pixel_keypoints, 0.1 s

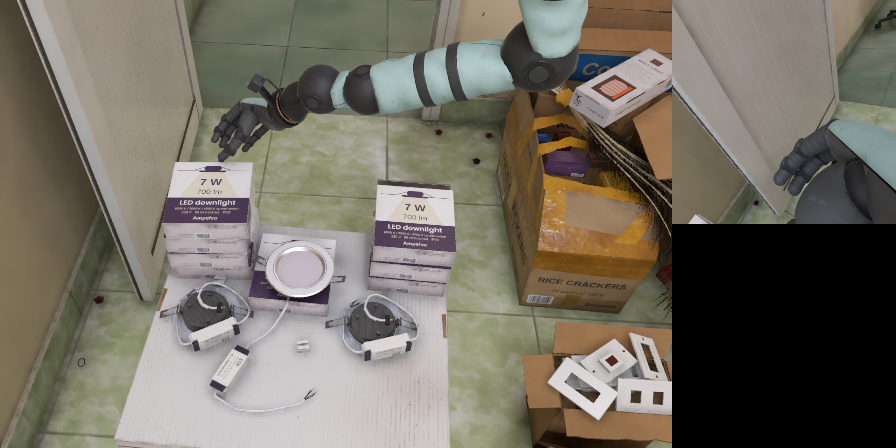R -202 -139 1094, -67 69 27, -26 -56 78, 45, tips 16 16 125, 23 76 126, 5 76 125, -13 77 122, -34 77 109. Base. Camera 1426, 2 -64 -76

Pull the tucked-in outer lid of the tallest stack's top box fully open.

R429309503389396505385372501t499501500i500500500m500500500r500500500l500500500 B500500500
